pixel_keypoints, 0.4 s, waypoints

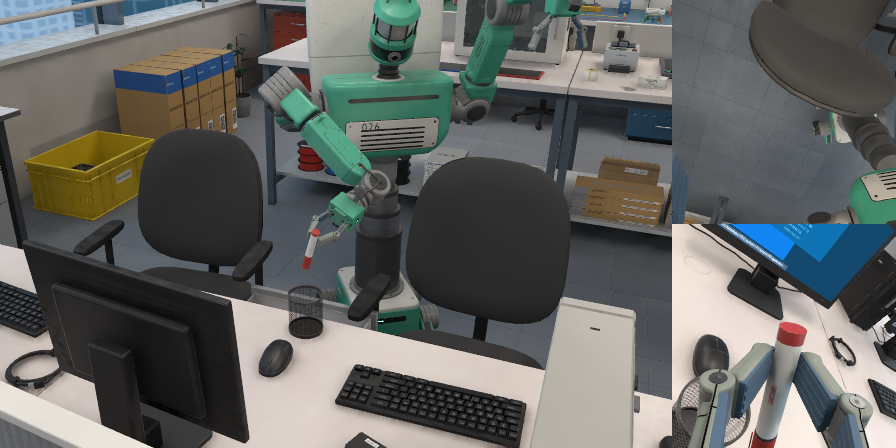R -44 28 1552, -61 52 -60, -77 -58 27, 16. L 547 -433 1699, -1 90 43, -98 9 -20, 116. Base. Camera 1171, 1 -90 -43

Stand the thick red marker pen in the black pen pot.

R511489489483519479476513479 L726163500694239500743236500 B500500500
